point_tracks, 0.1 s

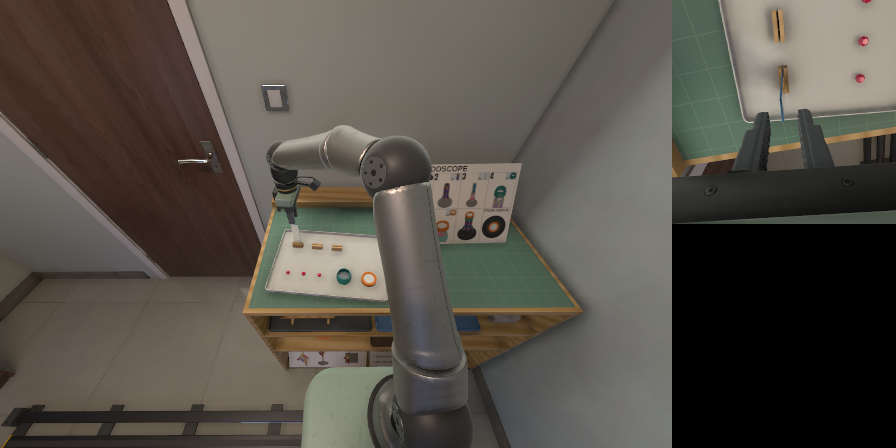R -144 -24 751, 0 69 72, -10 72 -69, 24. Camera 690, 0 -69 -72
0: (286.4, 187.0, 0.664)
1: (293.5, 211.5, 0.766)
2: (290.5, 220.6, 0.735)

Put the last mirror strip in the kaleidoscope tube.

0: (285.8, 187.7, 0.667)
1: (292.8, 212.0, 0.769)
2: (289.8, 221.1, 0.738)
